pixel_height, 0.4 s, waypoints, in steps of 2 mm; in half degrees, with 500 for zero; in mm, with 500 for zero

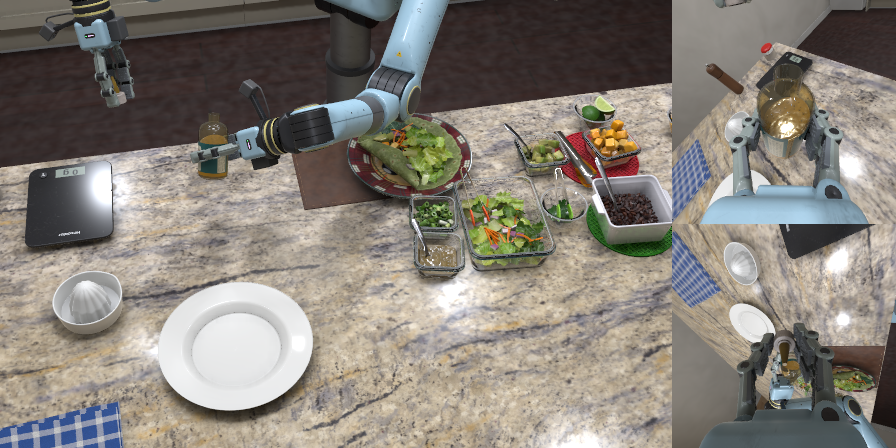R -386 985 1203, 17 91 -38, 16 35 92, 26. L -233 1074 1155, -84 48 24, 47 45 76, 49. Camera 2192, 0 74 68, 100 0 0

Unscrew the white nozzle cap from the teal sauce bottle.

R116097604500500500474 L262142562489523513495
